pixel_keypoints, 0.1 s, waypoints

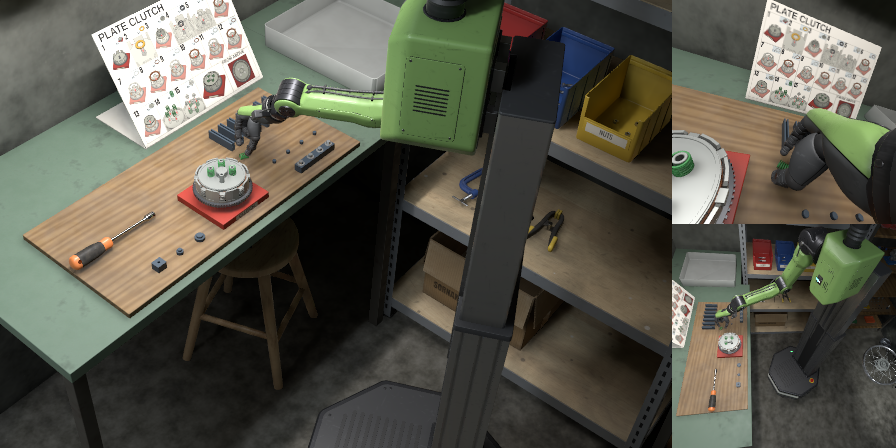R -219 -186 2213, -26 78 57, -56 -60 57, 14, tips 15 26 125, 15 67 126, 6 44 74, -10 41 66. Base. Camera 2317, 4 -73 -69

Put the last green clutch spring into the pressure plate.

R425317515413385514409375512t500500500i500500500m500500500r500500499 B500500500
